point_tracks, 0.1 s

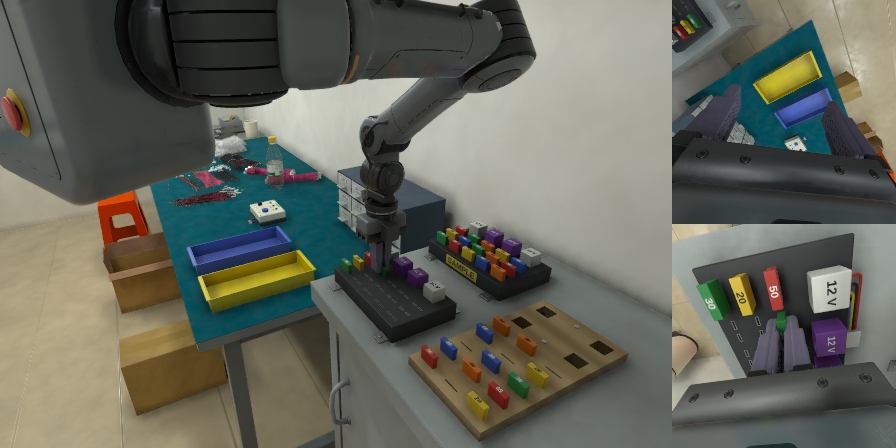R 97 89 929, 3 90 43, 90 -21 39, 9. L -248 -265 874, 3 90 44, -97 -7 23, 94. Base. Camera 550, -3 -90 -44
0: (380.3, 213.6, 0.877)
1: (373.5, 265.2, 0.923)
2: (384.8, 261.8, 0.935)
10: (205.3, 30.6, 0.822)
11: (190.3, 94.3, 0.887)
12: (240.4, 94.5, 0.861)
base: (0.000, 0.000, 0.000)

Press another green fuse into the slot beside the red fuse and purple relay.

0: (379.9, 219.0, 0.881)
1: (375.1, 269.4, 0.929)
2: (382.9, 267.0, 0.937)
10: (204.9, 30.6, 0.822)
11: (190.0, 94.3, 0.887)
12: (240.1, 94.5, 0.861)
